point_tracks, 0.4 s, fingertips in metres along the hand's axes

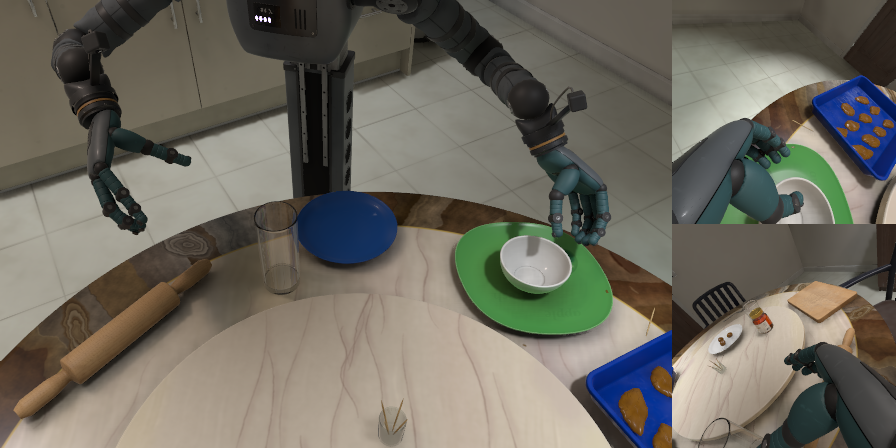R -244 -50 816, 83 54 17, -36 74 -57, 96, tips 15 -12 123, 21 106 124, 4 106 125, -13 107 122, -28 104 102. L 372 14 910, -18 98 -12, -95 -20 -23, 44, tips 15 -17 124, 21 -77 126, 4 -77 125, -13 -77 122, -28 -78 110. Camera 745, 0 -71 -71
0: (83.0, 139.1, 0.795)
1: (181.6, 159.3, 0.849)
2: (137.2, 218.0, 0.783)
3 thumb: (0.015, -0.012, 0.123)
4 index: (0.021, 0.106, 0.124)
5 middle: (0.004, 0.106, 0.125)
6 ring: (-0.013, 0.107, 0.122)
7 little: (-0.028, 0.104, 0.102)
10: (583.6, 157.6, 0.925)
11: (555.9, 227.7, 0.903)
12: (591.3, 235.9, 0.918)
13 thumb: (0.015, -0.017, 0.124)
14 index: (0.021, -0.077, 0.126)
15 middle: (0.004, -0.077, 0.125)
16 ring: (-0.013, -0.077, 0.122)
17 little: (-0.028, -0.078, 0.110)

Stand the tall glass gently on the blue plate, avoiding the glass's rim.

0: (141.1, 169.4, 0.831)
1: (228.2, 185.9, 0.903)
2: (201.0, 240.6, 0.824)
10: (594.7, 114.5, 0.899)
11: (561.7, 184.4, 0.875)
12: (607.0, 195.9, 0.894)
13 thumb: (0.015, -0.009, 0.124)
14 index: (0.021, -0.085, 0.125)
15 middle: (0.004, -0.084, 0.125)
16 ring: (-0.013, -0.085, 0.122)
17 little: (-0.028, -0.086, 0.109)
